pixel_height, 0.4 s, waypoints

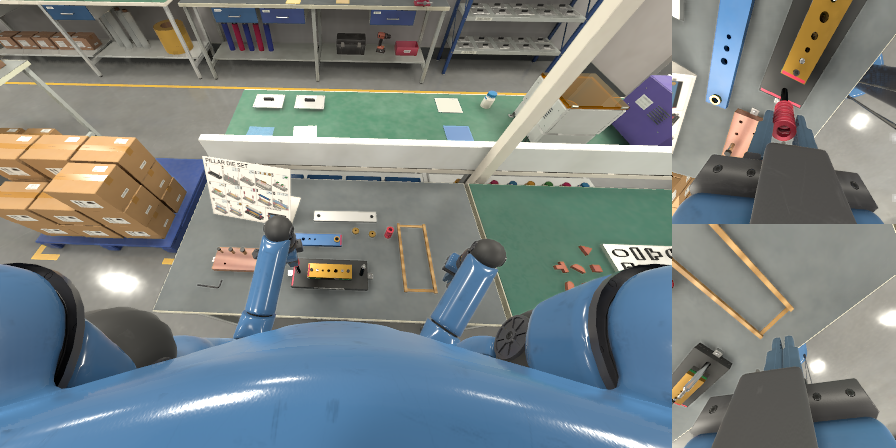R 382 751 220, 0 100 1, 82 0 -58, 5. L -152 748 289, 0 100 1, 22 1 -98, 31. Base. Head 0 60. Camera 928, 0 87 50, 100 0 0

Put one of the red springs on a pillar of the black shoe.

R448277178500500500503 L294262134499500500469 B500500500
